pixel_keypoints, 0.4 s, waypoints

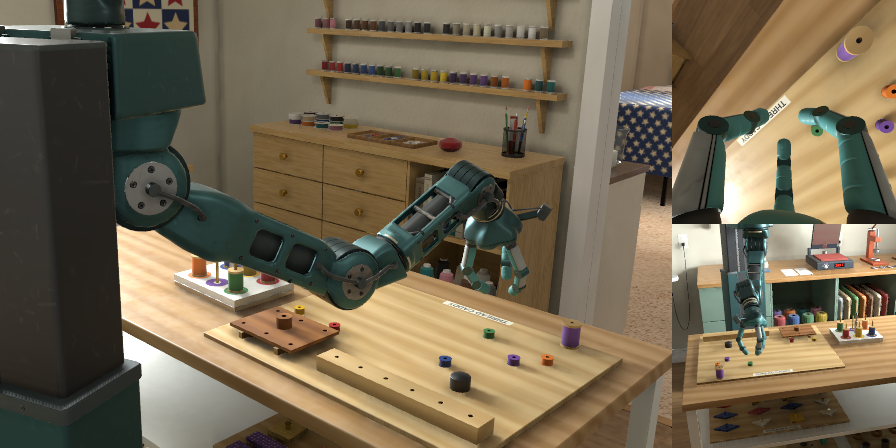R 295 103 1380, 23 86 45, -45 50 -74, 41, tips 0 -29 152, 25 14 152, -25 15 152. Base. Camera 1404, 2 -96 -27

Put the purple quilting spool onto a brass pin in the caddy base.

R723534448742608445731637451i500500500m500500500 B500500500
